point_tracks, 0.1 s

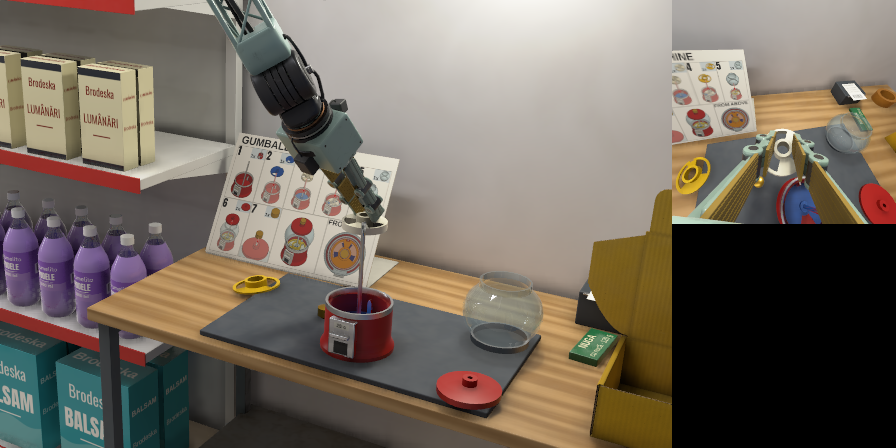R 56 -34 1713, 42 59 69, 70 27 -66, 32. Camera 789, 4 -94 -33
0: (337.9, 165.4, 1.630)
1: (354.6, 201.7, 1.730)
2: (374.1, 208.5, 1.696)

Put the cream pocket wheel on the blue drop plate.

0: (338.3, 147.3, 1.589)
1: (362.5, 188.1, 1.676)
2: (369.9, 190.8, 1.662)
